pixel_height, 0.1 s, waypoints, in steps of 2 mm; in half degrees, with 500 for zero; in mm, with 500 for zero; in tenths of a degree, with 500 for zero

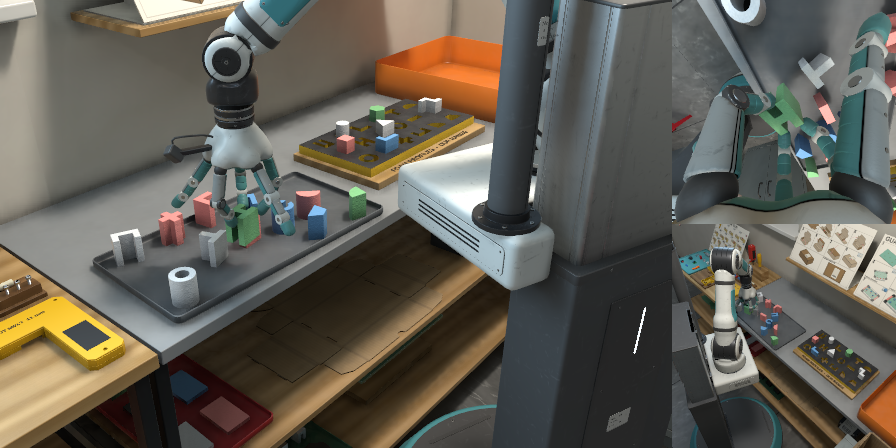R -157 518 990, 0 100 0, 47 0 88, 43, tips 0 -29 146, 104 -34 137, 17 24 146, -17 24 146, -109 -35 133. Base. Camera 1410, -1 48 88, 100 2 0

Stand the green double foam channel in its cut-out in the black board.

R241202453500500500496t500502499i505499496m500499500r501499499l500500500 B500500500
